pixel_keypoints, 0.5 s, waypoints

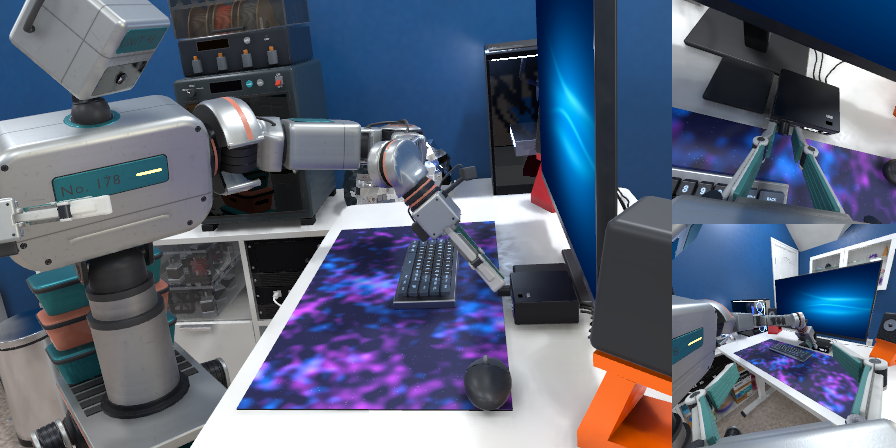R -354 -30 999, 87 -18 46, 47 3 -88, 144. L 275 93 1157, 66 76 -1, -20 17 -97, 28. Camera 504, -12 -95 -29

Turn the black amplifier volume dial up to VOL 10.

R181490500 L615509500660591500659580500
